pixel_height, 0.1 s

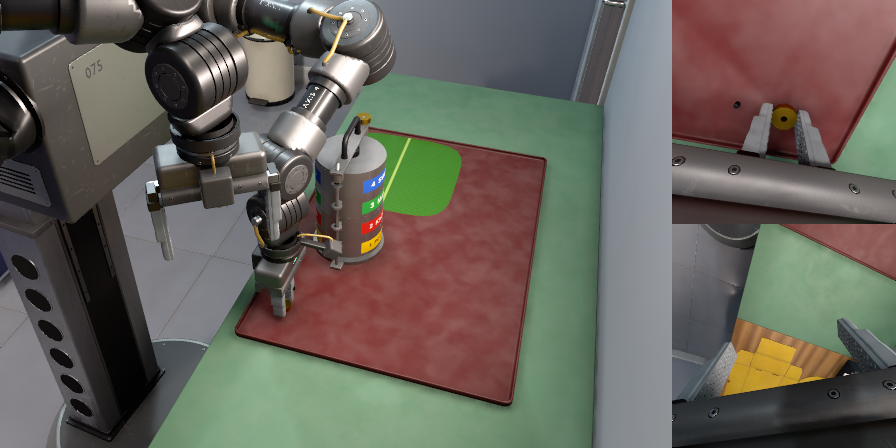R -128 506 577, 0 100 0, 96 0 29, 110. L -84 846 795, -1 100 1, -31 1 -95, 26. Base. Camera 867, 0 64 77, 100 -1 0

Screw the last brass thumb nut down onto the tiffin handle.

R220236361 L282295036500499500475 B500500500
